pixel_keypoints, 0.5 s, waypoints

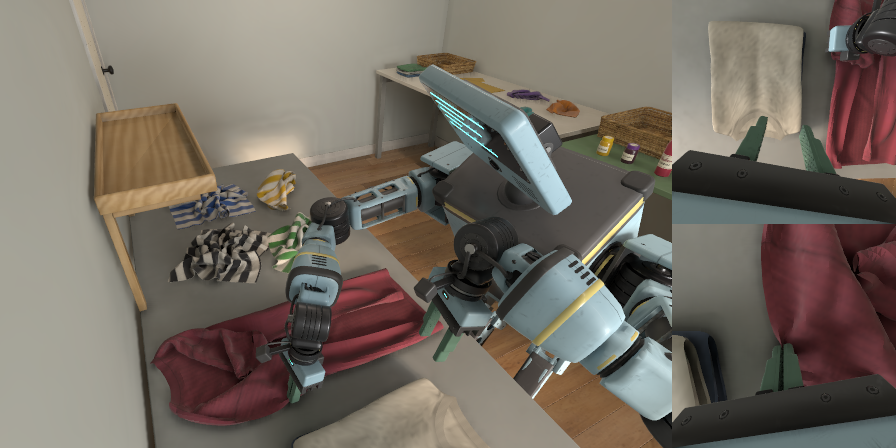R -93 372 871, -21 87 44, -51 -48 71, 2. L 167 202 685, -25 84 48, -26 -54 80, 45. Base. Camera 1611, 0 -83 -56

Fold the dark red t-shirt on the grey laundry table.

R463681493456749491451734496 L624595500 B500500500
